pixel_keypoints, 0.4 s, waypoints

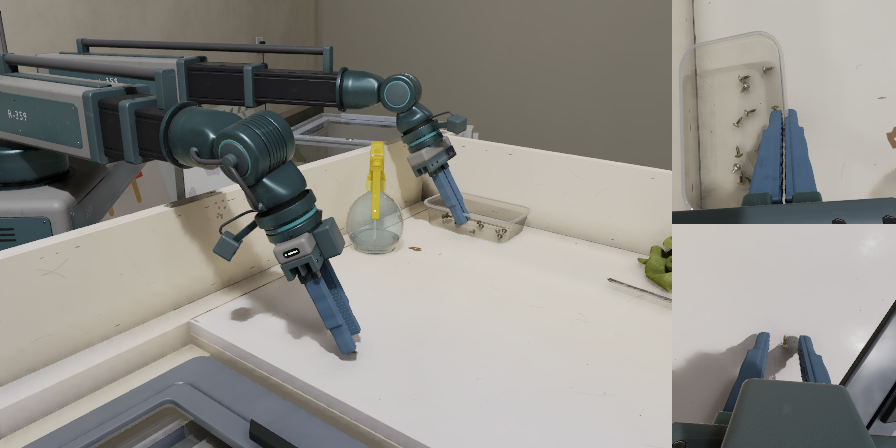R 14 127 690, 42 87 26, -17 35 -92, 28. L 219 -13 1040, 46 88 12, -64 42 -65, 2. Camera 1356, 1 -94 -35

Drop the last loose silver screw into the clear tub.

R483537497516660504510693504 L594396500621491502626484499
